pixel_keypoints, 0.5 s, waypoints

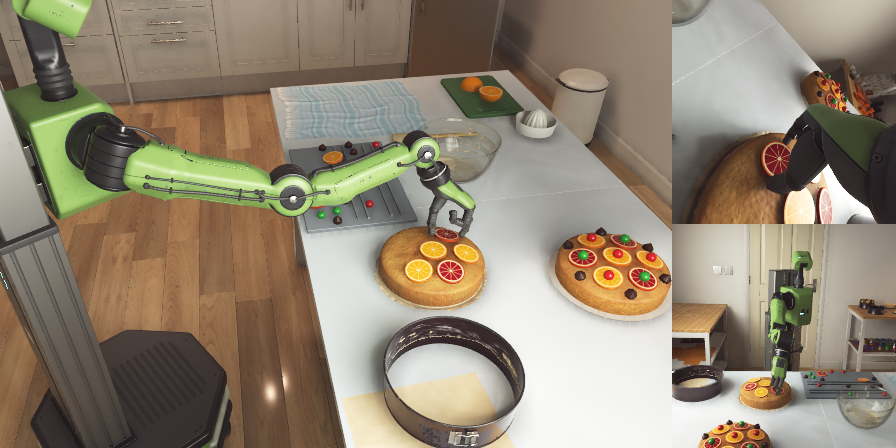R 257 16 1362, -11 89 44, 99 6 13, 37, tips 15 9 124, 15 78 125, 6 43 69, -10 41 61. Base. Camera 907, 0 -80 -61

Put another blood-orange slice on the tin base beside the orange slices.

R622423494597495493625497494t500494500i500508500m500500500r500500500 B500500500
